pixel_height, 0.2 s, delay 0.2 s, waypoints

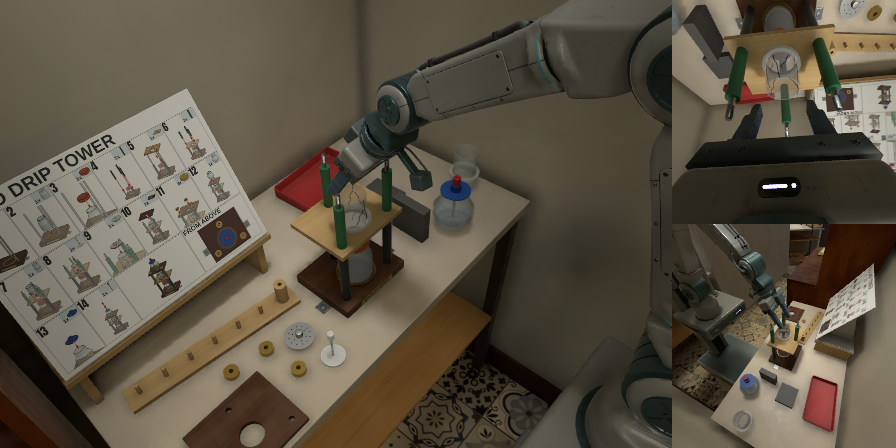R -15 578 690, -38 85 36, -69 0 -72, 64. Camera 844, -5 70 71, 100 7 0

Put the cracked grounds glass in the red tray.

R351193229
